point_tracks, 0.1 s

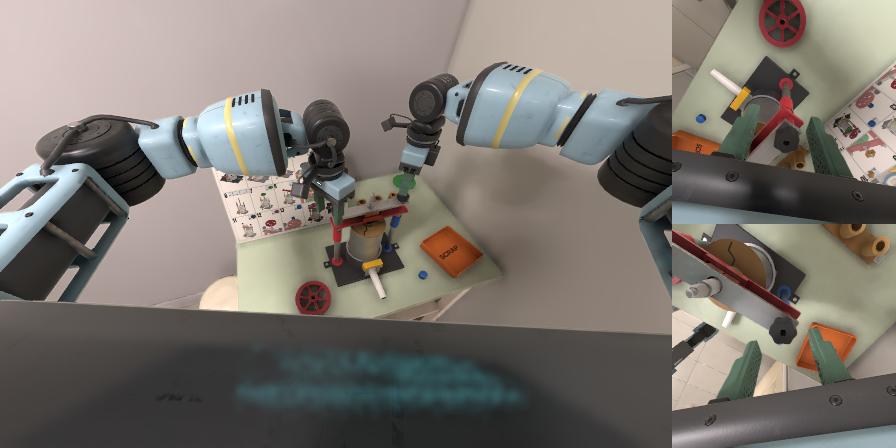R 185 -104 583, 0 64 77, 45 -68 57, 50. L -16 -26 533, 1 64 77, -69 -55 47, 50. Base. Camera 688, 0 -64 -77
0: (419.5, 140.3, 0.491)
1: (402.2, 191.0, 0.563)
2: (409.5, 175.3, 0.603)
10: (326.3, 170.8, 0.441)
11: (318.4, 204.7, 0.549)
12: (338.5, 220.3, 0.516)
base: (0.000, 0.000, 0.000)

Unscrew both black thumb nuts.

0: (419.5, 140.4, 0.491)
1: (402.2, 191.1, 0.563)
2: (409.5, 175.4, 0.603)
10: (335.0, 155.1, 0.446)
11: (326.1, 191.0, 0.555)
12: (345.1, 206.6, 0.521)
